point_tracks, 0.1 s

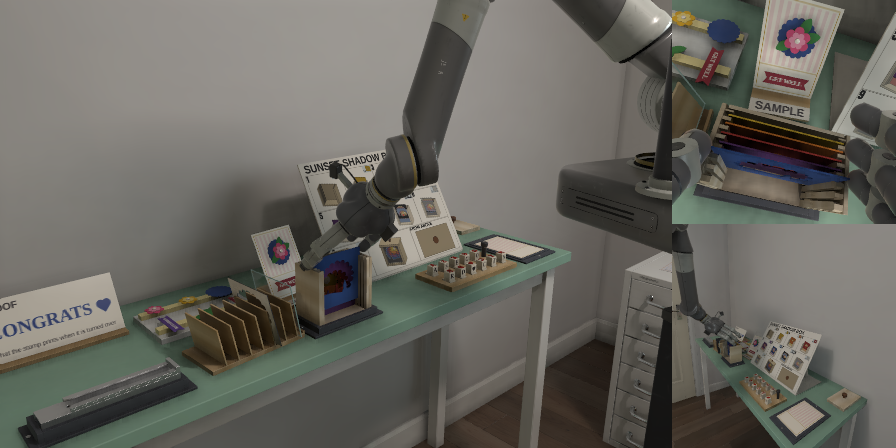R -3 42 1199, -45 52 73, 65 -38 66, 108, tips 0 -71 176, 30 60 178, 0 61 178, -30 67 178. Camera 538, -1 -96 -29
0: (363.4, 211.9, 1.111)
1: (311.1, 258.9, 1.156)
2: (354.4, 232.0, 1.241)
3: (0.000, -0.071, 0.176)
4: (0.030, 0.060, 0.178)
5: (0.000, 0.061, 0.178)
6: (-0.030, 0.067, 0.178)

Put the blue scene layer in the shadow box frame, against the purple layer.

0: (363.5, 211.7, 1.111)
1: (307.7, 261.0, 1.150)
2: (357.5, 230.1, 1.248)
3: (0.000, -0.081, 0.176)
4: (0.030, 0.075, 0.178)
5: (0.000, 0.076, 0.178)
6: (-0.030, 0.078, 0.178)
